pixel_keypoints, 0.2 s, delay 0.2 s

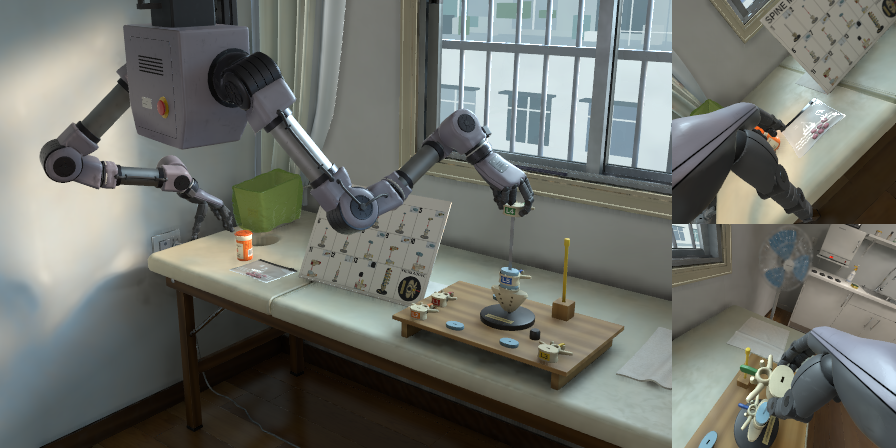R 408 -40 1852, 22 84 50, 74 19 -64, 42, tips 15 18 125, 23 75 126, 5 74 125, -12 43 55, -28 40 51. L -359 22 2335, 1 95 30, -79 19 -57, 96, tips 15 12 123, 26 -105 124, 5 -106 125, -16 -106 122, -40 -102 103. Base. Camera 866, -1 -95 -30

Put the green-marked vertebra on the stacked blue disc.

R668420504665484501683490506t501511498i500494499m500495499r500500500l500500500
